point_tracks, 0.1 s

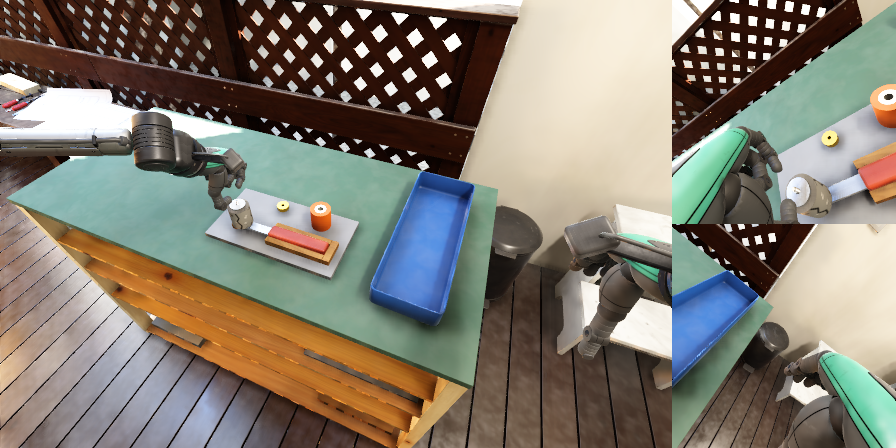R 293 92 381, 1 68 73, 41 -67 62, 96, tips 15 -12 123, 21 106 124, 4 106 126, -13 107 122, -28 104 102. L -204 -56 650, 1 66 75, -25 73 -64, 18, tips 17 -24 107, 17 -70 108, 6 -43 74, -10 -40 66, -21 -39 59. Base. Camera 541, -1 -68 -74
0: (658.8, 234.8, 0.292)
1: (588.0, 346.2, 0.345)
2: (581.9, 264.5, 0.416)
3: (0.015, -0.012, 0.123)
4: (0.021, 0.106, 0.124)
5: (0.004, 0.106, 0.126)
6: (-0.013, 0.107, 0.122)
7: (-0.028, 0.104, 0.102)
10: (216.0, 145.0, 0.559)
11: (228.7, 201.7, 0.638)
12: (237.2, 189.1, 0.662)
13: (0.017, -0.024, 0.107)
14: (0.017, -0.070, 0.108)
15: (0.006, -0.043, 0.074)
16: (-0.010, -0.040, 0.066)
17: (-0.021, -0.039, 0.059)
base: (0.000, 0.000, 0.000)

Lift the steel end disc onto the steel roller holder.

0: (658.7, 234.8, 0.292)
1: (588.0, 346.2, 0.345)
2: (581.9, 264.5, 0.416)
5: (0.004, 0.105, 0.125)
10: (217.3, 148.5, 0.565)
11: (229.7, 204.3, 0.643)
12: (238.0, 191.8, 0.667)
13: (0.017, -0.024, 0.106)
